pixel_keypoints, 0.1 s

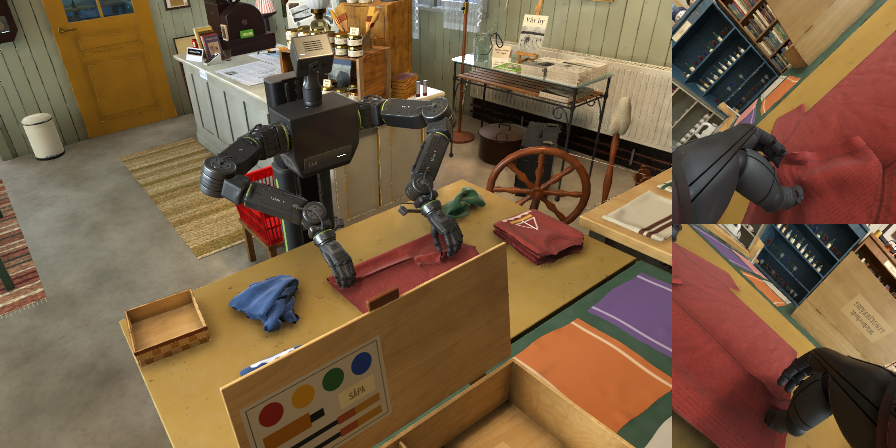R 29 156 1409, 19 92 35, 51 21 -83, 31, tips 13 18 104, 18 61 106, 3 61 106, -11 62 102, -23 63 92. L 320 78 1489, 18 92 35, -52 -21 83, 31, tips 13 -17 104, 17 -61 106, 3 -62 105, -11 -61 102, -23 -63 91. Base. Camera 888, -8 -85 -52

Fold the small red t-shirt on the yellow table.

R507531485512587482519593487t500499500i500500500m500500500r500499500l500500500 L610489485609543484621548484t500501500i500500500m500500500r500501500l500500500 B500500500
